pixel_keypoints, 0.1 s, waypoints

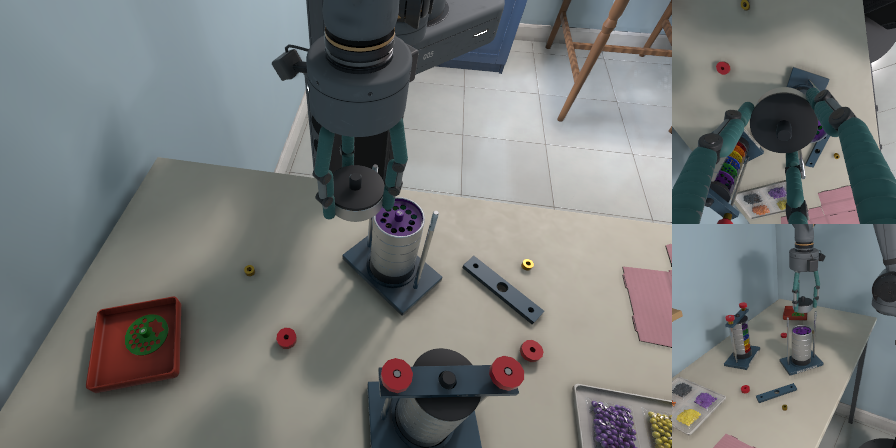R 25 -43 553, 2 59 81, -19 -79 58, 74. Base. Camera 657, -2 -59 -81

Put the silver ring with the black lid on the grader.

R563300454562456468545385460 B500500500
